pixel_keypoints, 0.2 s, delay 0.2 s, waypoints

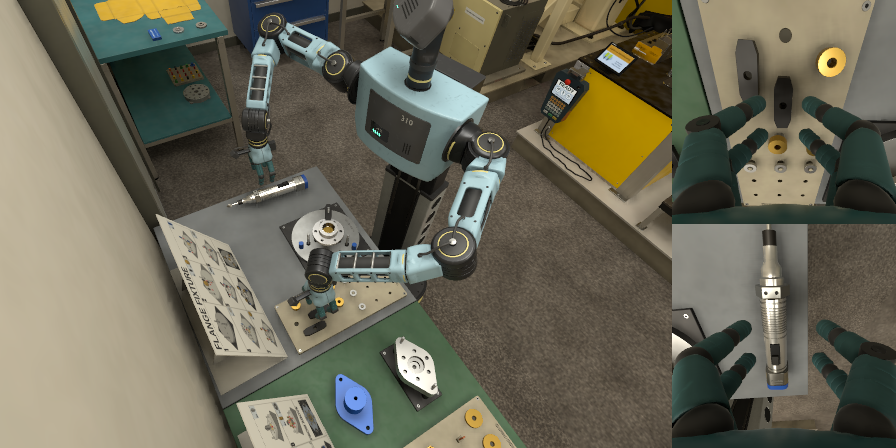R -247 -173 1322, -5 59 81, -43 -74 51, 59, tips 19 -38 131, 19 38 131, -19 37 131, -19 -38 131. L -47 228 1107, -5 58 81, -53 -71 47, 32, tips 19 24 131, 19 -24 131, -19 -24 131, -19 24 131. Base. Camera 1079, 5 -59 -81

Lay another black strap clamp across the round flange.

R422382501431436498422409502t500500499i500501500m500501500r500499500 L483593509478609510487635506t500500500r500500500 B500500501
